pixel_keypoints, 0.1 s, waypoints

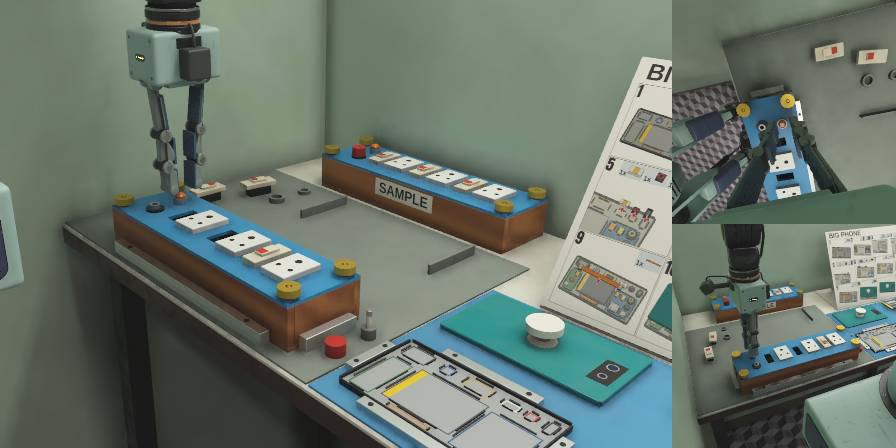R -198 -64 936, -3 92 39, 69 -26 68, 23. Base. Camera 1200, 2 -92 -38

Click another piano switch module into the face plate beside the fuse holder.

R345277510338422508362410512 B500500500
